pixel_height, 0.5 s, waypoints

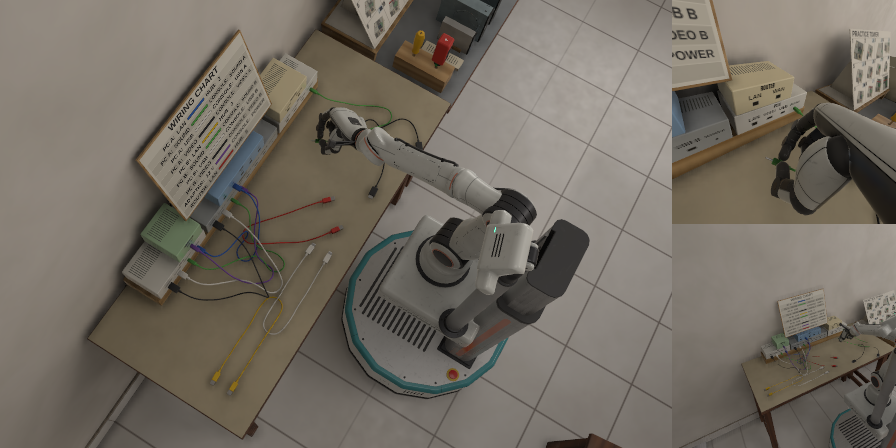R 61 1893 927, -45 89 -4, -9 0 100, 0, tips 25 52 155, 29 77 157, 9 64 89, -14 61 80, -31 59 72. Base. Camera 1973, 5 94 33, 100 -6 0

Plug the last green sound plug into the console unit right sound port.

R312148075500537500501t505515492i500487492m500500500r500500500l501500500 B500499500
